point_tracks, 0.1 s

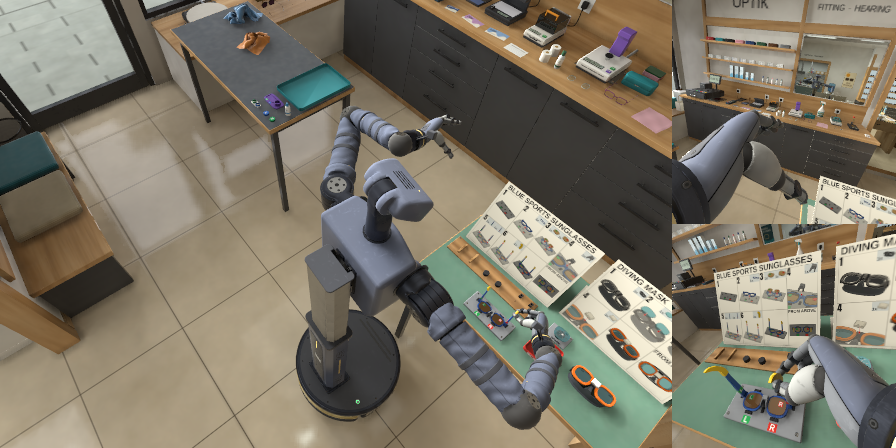R 646 317 1461, -42 -14 90, 81 -50 30, 0, tips 17 35 124, 18 55 126, 7 45 63, -10 43 56, -22 42 51. L 386 -280 1356, 81 31 49, -24 95 -20, 96, tips 15 12 123, 21 -106 124, 4 -106 125, -13 -107 122, -28 -104 102. Base. Camera 2372, 1 -55 -83
0: (547.5, 324.9, 1.354)
1: (515.7, 314.1, 1.458)
2: (519.5, 310.9, 1.464)
3: (0.017, 0.035, 0.124)
4: (0.018, 0.055, 0.126)
5: (0.007, 0.045, 0.063)
6: (-0.010, 0.043, 0.056)
7: (-0.022, 0.042, 0.051)
10: (426.9, 121.9, 1.297)
11: (449.4, 153.8, 1.344)
12: (455.8, 121.8, 1.368)
13: (0.015, 0.012, 0.123)
14: (0.021, -0.106, 0.124)
15: (0.004, -0.106, 0.125)
16: (-0.013, -0.107, 0.122)
17: (-0.028, -0.104, 0.102)
base: (0.000, 0.000, 0.000)

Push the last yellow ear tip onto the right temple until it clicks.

0: (546.6, 326.0, 1.360)
1: (514.6, 315.5, 1.464)
2: (518.4, 312.2, 1.470)
3: (0.019, 0.059, 0.114)
4: (0.021, 0.030, 0.114)
7: (-0.021, 0.041, 0.051)
10: (427.1, 121.9, 1.297)
11: (449.6, 153.9, 1.344)
12: (456.0, 121.8, 1.368)
